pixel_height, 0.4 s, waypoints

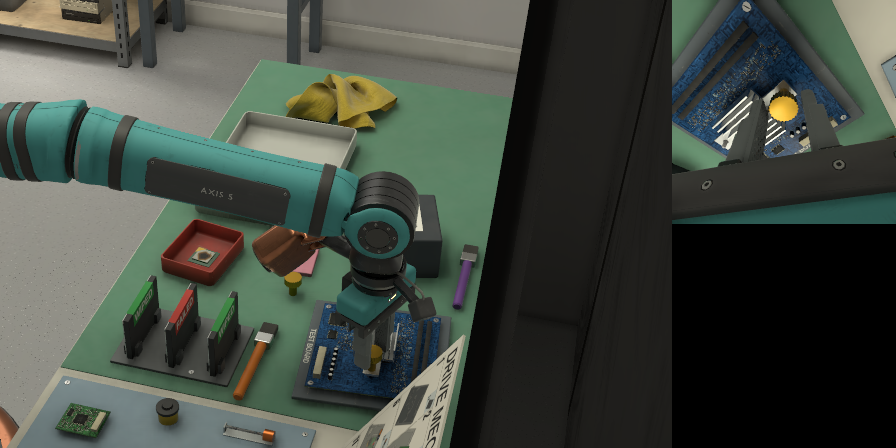R 82 994 1040, 0 100 0, -62 1 -78, 33. Camera 1056, 2 60 80, 100 -3 0

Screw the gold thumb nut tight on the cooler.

R372348063499497501467
